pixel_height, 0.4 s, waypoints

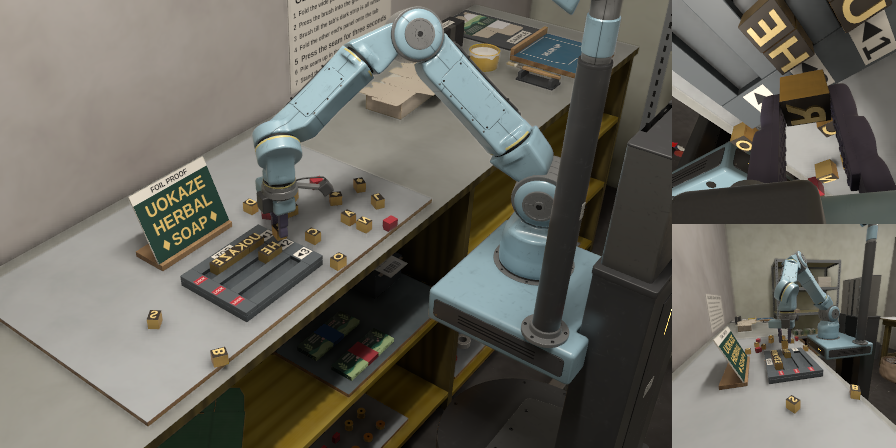R -108 975 1371, 1 100 0, -45 0 89, 26. Camera 1064, 0 57 82, 100 0 0

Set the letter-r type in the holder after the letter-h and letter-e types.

R263244082500454500474
